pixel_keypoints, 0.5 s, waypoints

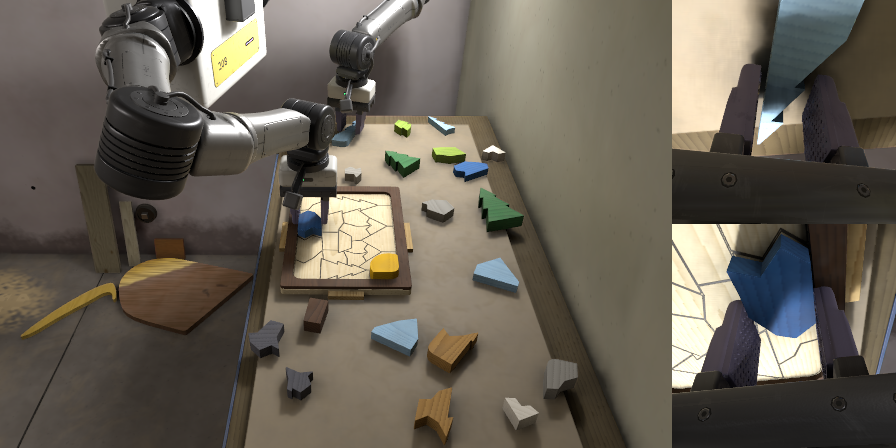R -45 -20 1020, 1 80 60, -100 -1 2, 39. L 34 -225 1307, 0 79 61, -95 -19 25, 32. Base. Camera 653, 0 -79 -61

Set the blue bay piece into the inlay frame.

R471395500492483500454482500 L515277501506350499522353502 B500500500
